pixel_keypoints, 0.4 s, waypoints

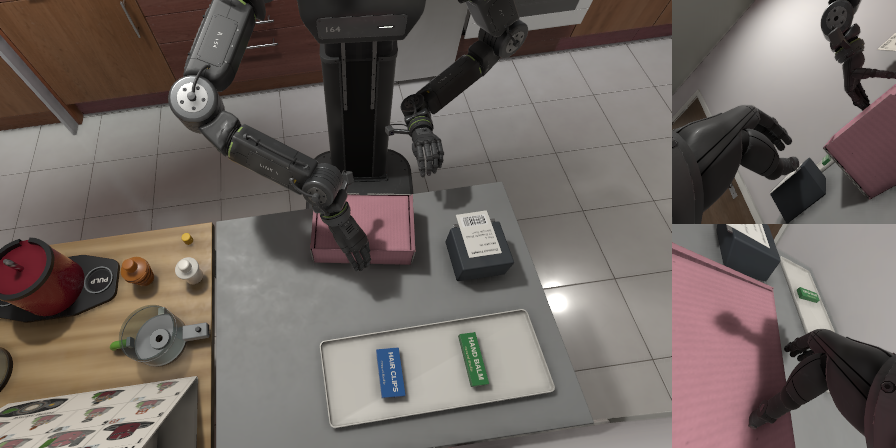R 35 54 991, -10 43 90, 72 65 -24, 81, tips 18 -13 103, 17 89 104, 4 90 106, -11 90 102, -24 88 85. L 217 -129 1046, 10 99 -1, 5 0 100, 18, tips 13 -24 104, 18 -55 105, 3 -55 106, -10 -56 102, -23 -58 92. Base. Camera 982, -5 -47 -88

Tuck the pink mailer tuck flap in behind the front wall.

R516488472496507475526544473t495508502i500500500m500500500r500500500l500499500 L615381510621453500626447493t500501500i500500500m500500500r500500500l500500500
